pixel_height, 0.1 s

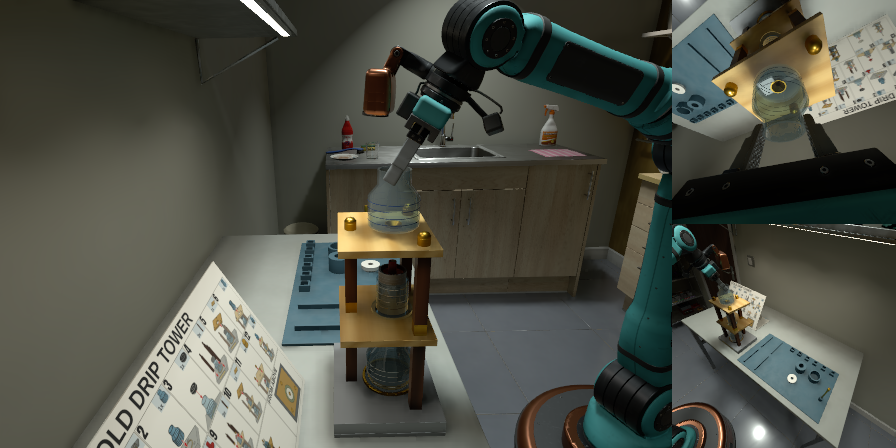R 91 137 632, -48 87 12, -25 0 -97, 53. Camera 562, -1 33 94, 100 2 0

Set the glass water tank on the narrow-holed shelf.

R394173420500500500493
